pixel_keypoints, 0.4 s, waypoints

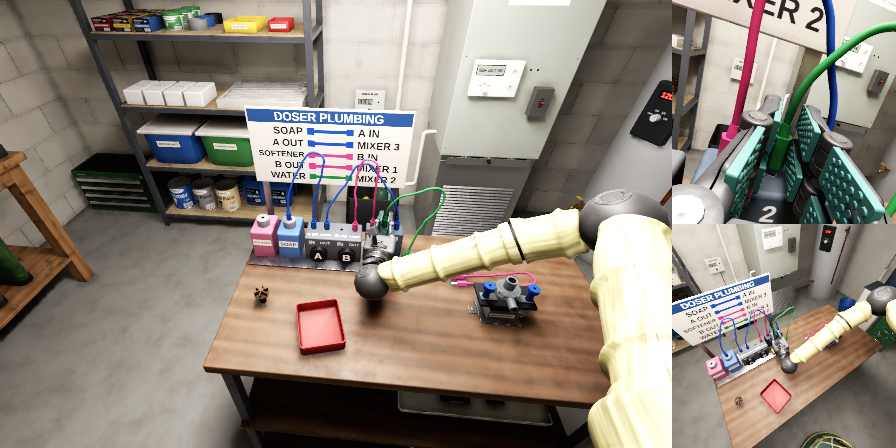R 145 -8 958, 25 -65 72, 97 16 -19, 15. Camera 729, 0 -78 -63

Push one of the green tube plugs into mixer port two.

R541545515544504515551505518
